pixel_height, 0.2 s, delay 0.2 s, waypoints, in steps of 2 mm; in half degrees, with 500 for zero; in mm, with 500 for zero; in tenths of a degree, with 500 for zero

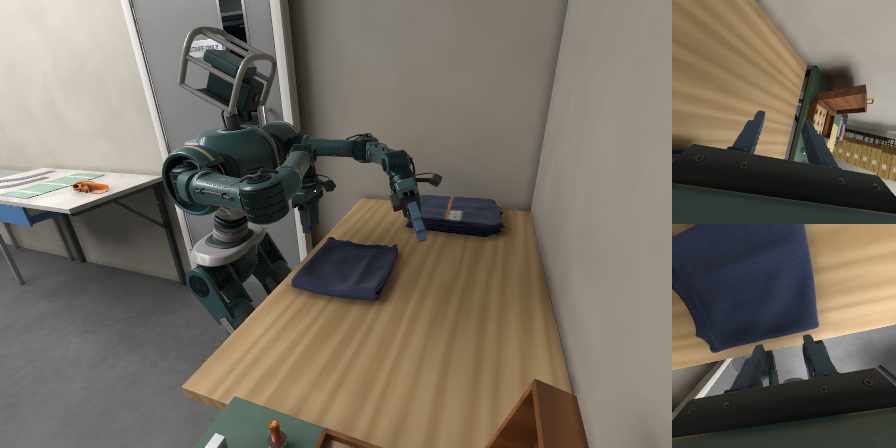R -100 416 944, 1 100 0, -39 1 -92, 53. L 180 364 750, 17 62 -76, -22 -73 -65, 52. Base. Camera 1402, -2 40 91, 100 6 0

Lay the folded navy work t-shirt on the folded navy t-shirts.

R308233482500500502500 L405242501524502493500
